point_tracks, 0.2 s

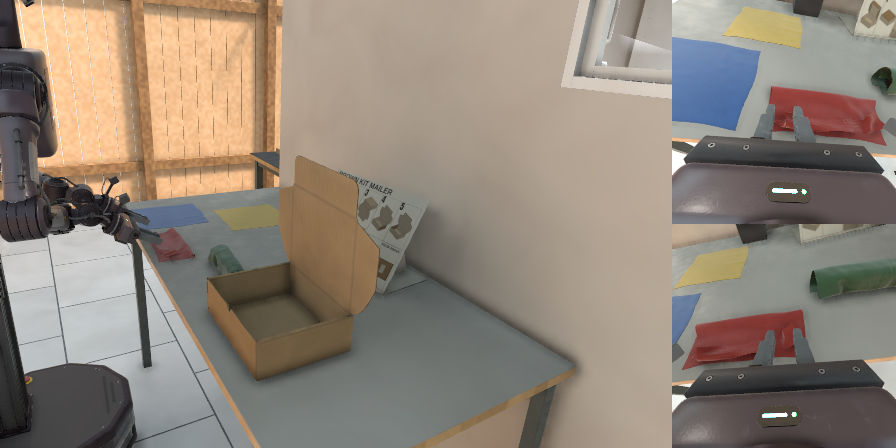R -563 46 1497, 71 35 61, 49 38 -78, 26. L -659 -13 1643, 72 36 60, 53 27 -80, 26. Base. Camera 1461, 6 -94 -34
0: (117.6, 224.4, 1.423)
1: (154.0, 234.9, 1.515)
2: (156.8, 240.7, 1.479)
10: (108.7, 205.9, 1.572)
11: (144.9, 221.0, 1.625)
12: (142.2, 217.5, 1.662)
base: (0.000, 0.000, 0.000)

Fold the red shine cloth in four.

0: (118.7, 221.4, 1.423)
1: (154.3, 233.8, 1.514)
2: (157.4, 239.0, 1.477)
10: (110.0, 203.0, 1.571)
11: (145.4, 219.8, 1.626)
12: (142.8, 215.6, 1.662)
